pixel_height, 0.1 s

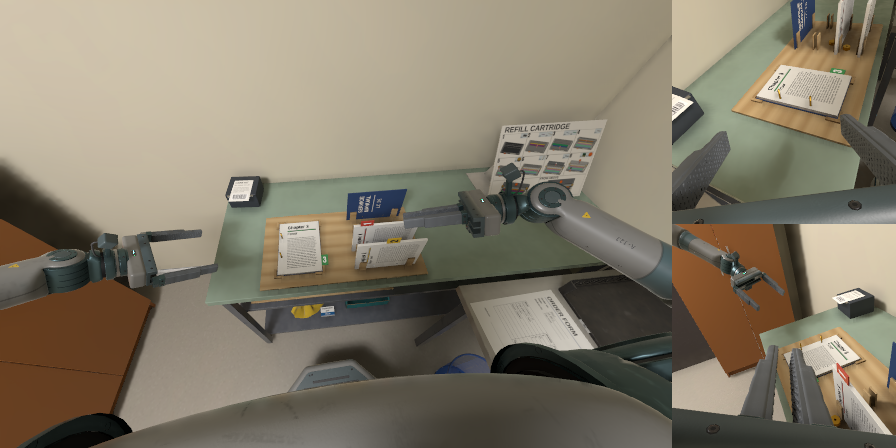R 171 434 338, -94 32 8, 20 36 91, 15. L -370 572 339, 69 53 50, 59 0 -81, 128. Base. Head -8 53. Camera 738, 0 80 60, 100 0 0

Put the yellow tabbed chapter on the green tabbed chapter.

R423224266515484491500 L203249166 B500500500
